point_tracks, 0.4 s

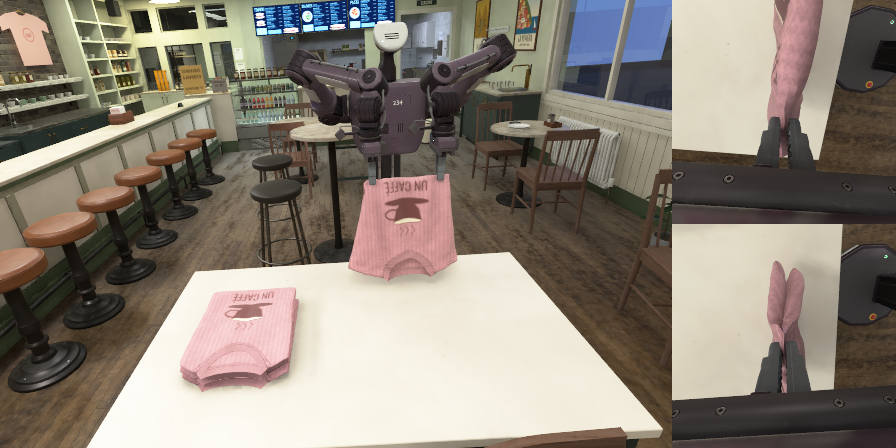R 110 -133 1153, 9 90 42, -1 -42 91, 5. L 313 -147 1150, 5 91 42, -2 -42 91, 7. Base. Camera 752, -7 -91 -42
0: (369.4, 139.6, 1.103)
1: (371.7, 180.4, 1.142)
2: (371.0, 177.8, 1.165)
10: (441.4, 134.3, 1.099)
11: (437.5, 172.9, 1.162)
12: (439.9, 175.7, 1.137)
base: (0.000, 0.000, 0.000)

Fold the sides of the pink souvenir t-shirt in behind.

0: (371.3, 135.0, 1.073)
1: (375.0, 176.8, 1.112)
2: (374.2, 174.6, 1.132)
10: (445.9, 130.1, 1.069)
11: (440.2, 170.0, 1.131)
12: (442.8, 172.8, 1.106)
